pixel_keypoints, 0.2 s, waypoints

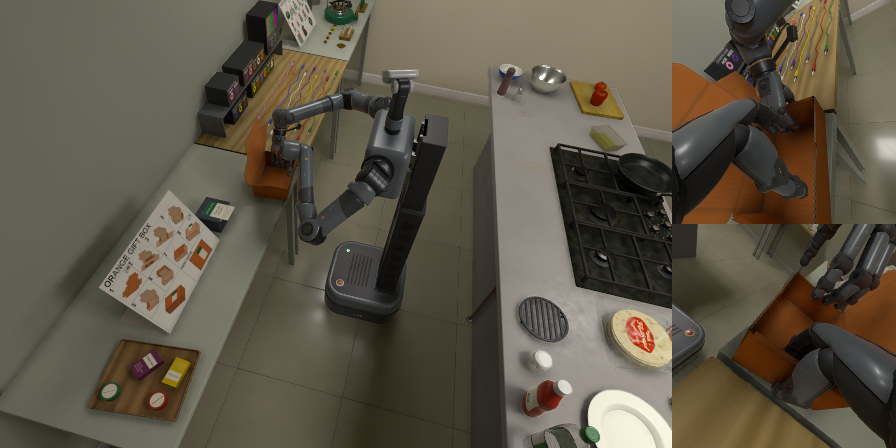R -270 -309 1855, -7 61 79, -14 78 -61, 25, tips 17 29 122, 26 69 124, 6 71 124, -15 71 121. L -230 -266 1704, -9 60 80, 39 76 -52, 84, tips 17 3 123, 28 -97 125, 6 -97 124, -17 -97 121. Base. Camera 2161, 7 -62 -78

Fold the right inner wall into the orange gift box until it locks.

R444377503446403499444409504t501511497i499490497m500496499r500498500 L458379508462418513452399504t500500500i500500500m500500500r500500500 B500500500
